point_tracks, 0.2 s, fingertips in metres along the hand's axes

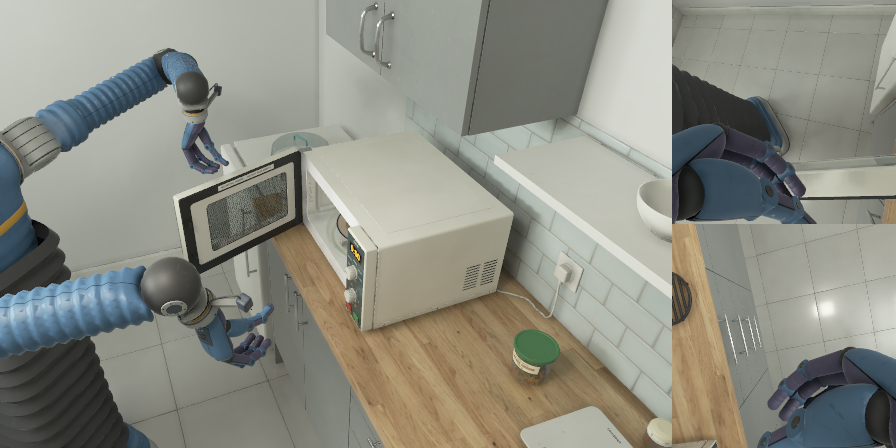R -129 182 1017, 55 -4 83, -18 97 17, 46, tips 15 11 144, 23 72 143, 5 72 142, -10 73 138. L -328 -170 1602, 55 71 43, 81 -35 -46, 20, tips 15 -24 145, 23 -59 142, 6 -59 143, -10 -60 137. Camera 2054, 1 -81 -58
0: (214.1, 339.0, 0.918)
1: (265.9, 307.1, 1.012)
2: (260.2, 342.0, 1.023)
3 thumb: (0.015, 0.011, 0.144)
4 index: (0.023, 0.072, 0.143)
5 middle: (0.005, 0.072, 0.142)
6 ring: (-0.010, 0.073, 0.138)
10: (190.1, 129.1, 1.551)
11: (223.5, 159.7, 1.593)
12: (213.4, 165.4, 1.611)
13 thumb: (0.015, -0.024, 0.145)
14 index: (0.023, -0.059, 0.142)
15 middle: (0.006, -0.059, 0.143)
16 ring: (-0.010, -0.060, 0.137)

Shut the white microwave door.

0: (213.8, 339.1, 0.918)
1: (265.7, 307.0, 1.012)
2: (260.0, 341.9, 1.023)
3 thumb: (0.016, 0.010, 0.144)
6 ring: (-0.010, 0.072, 0.137)
10: (176.3, 126.4, 1.581)
11: (206.9, 159.0, 1.620)
12: (196.9, 163.8, 1.639)
